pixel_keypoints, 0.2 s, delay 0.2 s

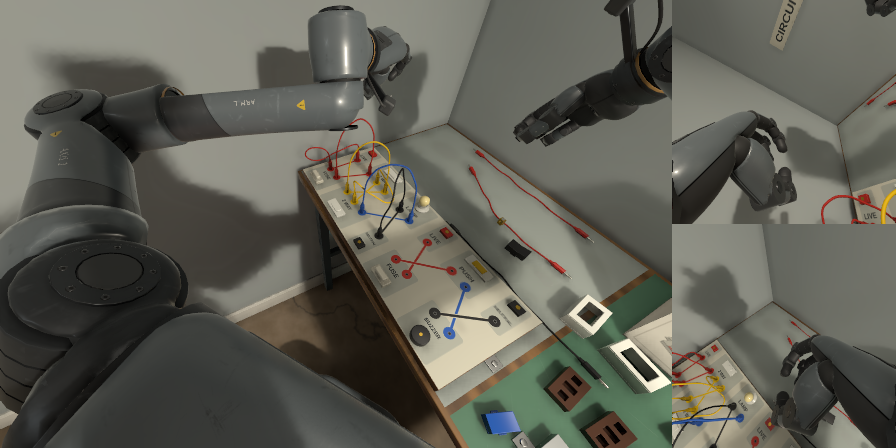R 314 -148 442, -59 47 66, 56 -35 75, 10, tips 17 28 108, 26 65 109, 6 44 74, -13 40 66. L 92 -284 513, 4 3 100, -66 75 0, 10, tips 17 -28 108, 26 -65 109, 6 -44 74, -13 -40 67. Base. Head 28 52. Camera 1331, -2 -61 -79

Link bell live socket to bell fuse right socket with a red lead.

R765285500676373496678369505t500500500i500500499m500500500r500501499 L552221505538295504546283504t500500500i500500500m500500500r500499499 B522498373
